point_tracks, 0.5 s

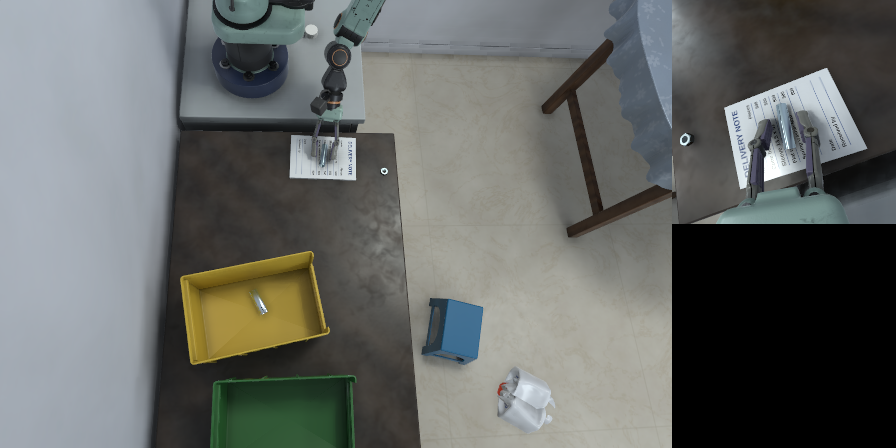R -26 -163 944, -15 85 51, -99 -14 -4, 30. Camera 878, 9 -30 -95
0: (330.8, 95.2, 0.883)
1: (334.3, 151.1, 0.945)
2: (312.1, 147.8, 0.943)

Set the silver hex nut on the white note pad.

0: (338.8, 90.8, 0.838)
1: (352.6, 147.3, 0.905)
2: (328.0, 149.6, 0.898)
